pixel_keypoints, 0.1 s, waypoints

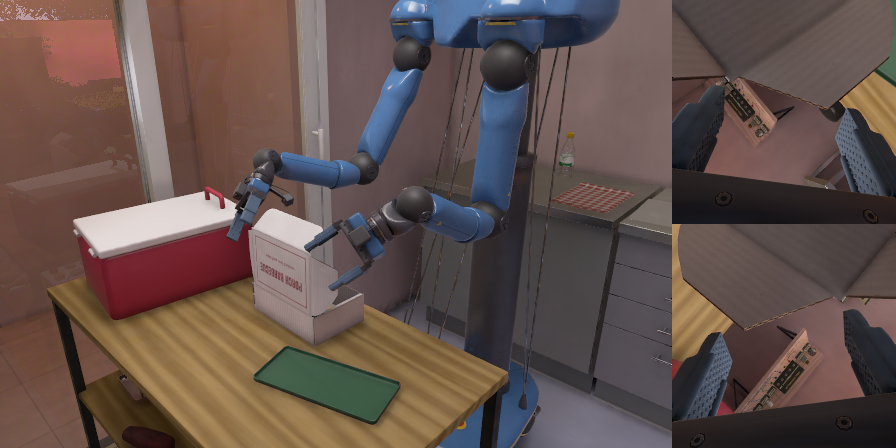R -234 8 1270, -22 78 -59, 48 -44 -76, 86. L -27 85 1059, -83 55 4, 53 81 -26, 86. Base. Camera 674, -2 -93 -36

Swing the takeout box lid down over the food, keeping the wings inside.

R419454489398524486406489483 L527514506490592511463526491 B500500500
